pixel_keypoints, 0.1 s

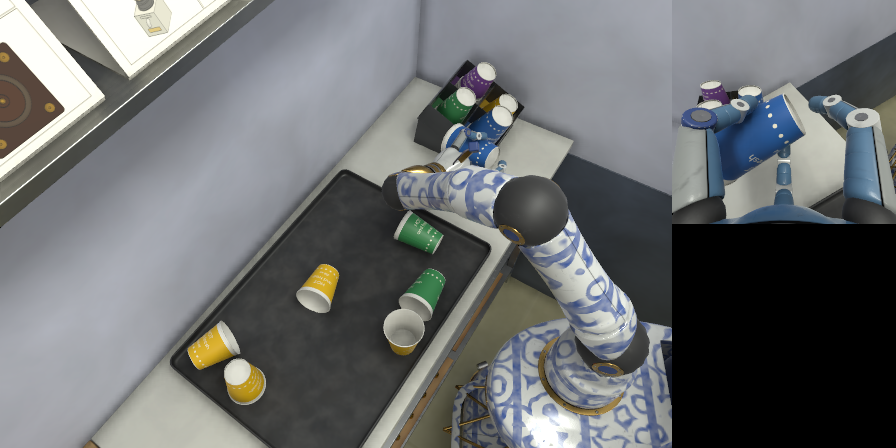R 322 -145 1152, 79 -33 52, 25 94 21, 67, tips 0 -42 147, 34 20 147, -37 21 147. Base. Camera 1111, -7 -56 -83

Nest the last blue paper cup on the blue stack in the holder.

R633394513656333510679377492t500501500i500500500m501499500 B500500500
